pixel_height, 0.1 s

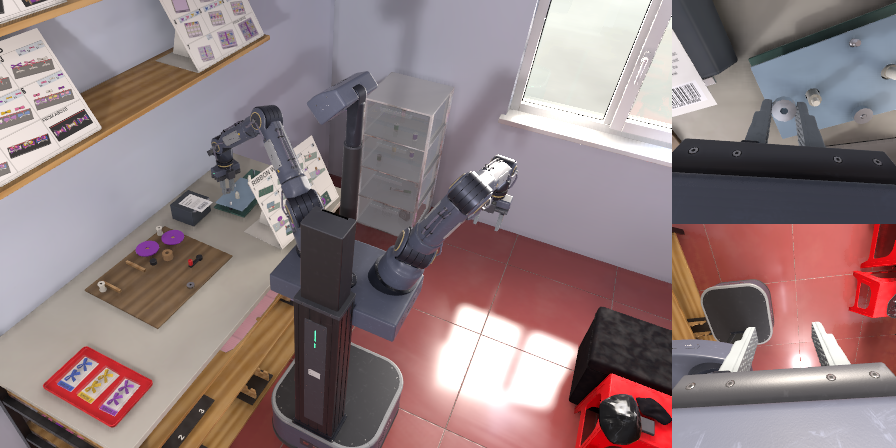R 553 1135 1389, 0 100 0, 89 0 -46, 62. L -395 1344 1813, 0 100 0, 73 0 68, 27. Base. Camera 1441, 3 64 77, 100 -4 0

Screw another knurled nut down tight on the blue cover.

R486222306 L230180100500500500489 B500500500
